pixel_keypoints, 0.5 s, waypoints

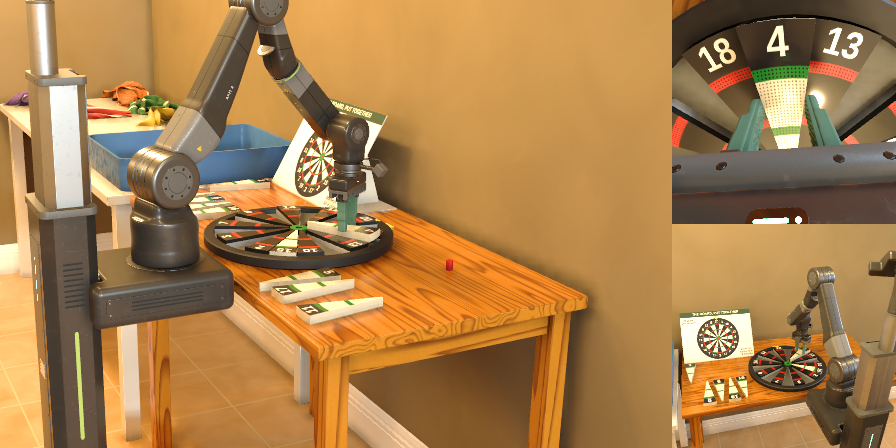R 26 0 2314, -2 96 28, -44 24 -86, 40. Base. Camera 700, 2 -96 -28

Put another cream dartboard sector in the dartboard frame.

R511434502514503500505510504 B500500500
